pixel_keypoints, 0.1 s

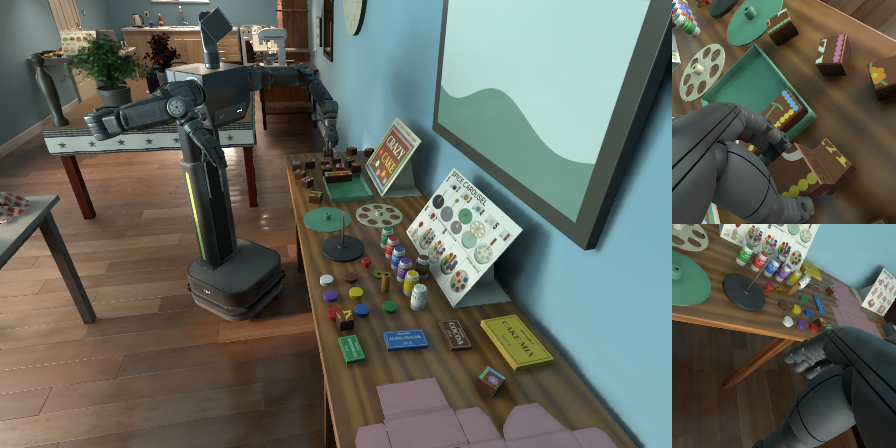R -422 -212 1312, -1 85 52, 87 27 -42, 81, tips 13 -10 103, 18 89 104, 3 90 105, -11 90 102, -24 88 86. L -40 -371 1892, -7 71 70, -17 -70 69, 34, tips 13 -16 104, 20 -62 105, 5 -62 105, -8 -35 48, -18 -35 44. Base. Camera 806, 2 -85 -53

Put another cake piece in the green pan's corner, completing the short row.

R372356500t500500500 L504360482502389480504396485t500493499i499504500m500504499r500500500l501501501 B500500500
